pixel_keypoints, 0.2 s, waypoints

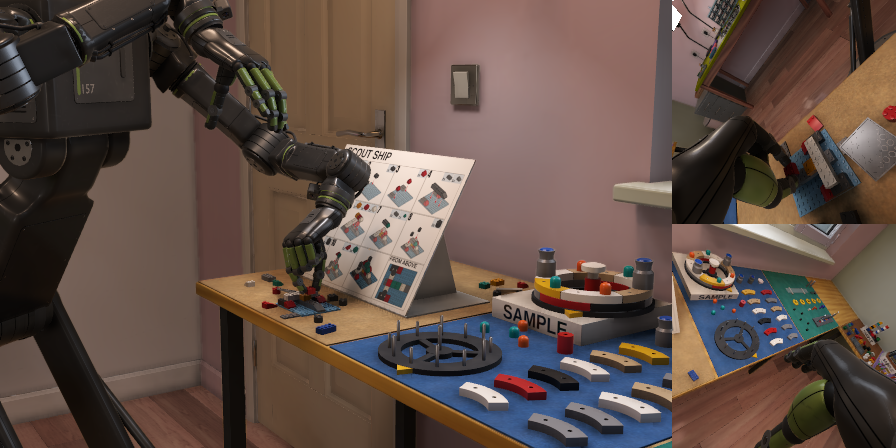R -132 -148 1250, 1 98 17, 91 7 -41, 96, tips 15 -12 123, 21 106 124, 4 106 125, -13 107 122, -28 104 102. L -48 109 1530, 13 99 0, 83 -11 54, 3, tips 15 -34 124, 16 -60 125, 6 -44 64, -10 -42 57, -22 -41 52. Base. Camera 416, -1 -98 -17

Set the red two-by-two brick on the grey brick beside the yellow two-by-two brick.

R407222500376346500444349500 L465494503478592501469595503t501493498i501507498m500500500r500500500l500500501 B500500500
